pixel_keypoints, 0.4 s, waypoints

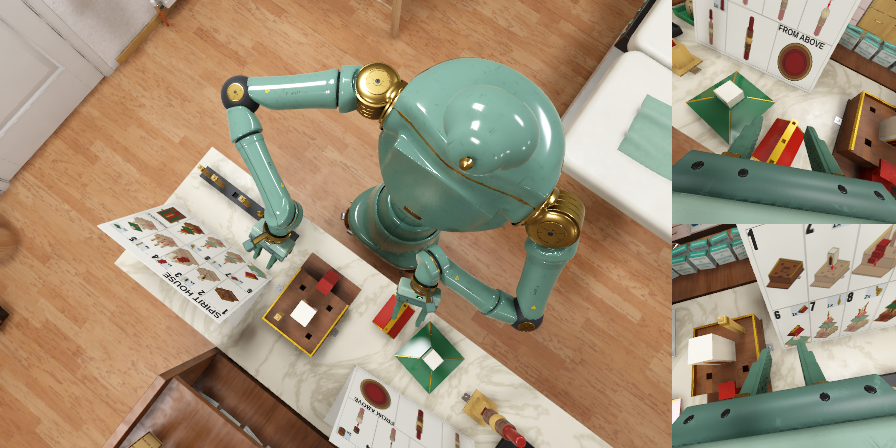R -200 98 1113, -36 60 72, -80 -60 10, 36. L 199 265 1135, -23 80 55, -95 -30 5, 58. Base. Camera 2166, 0 -16 -99

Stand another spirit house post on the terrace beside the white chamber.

R420437528420486531405468531 L584593500556632500582645500 B500500500
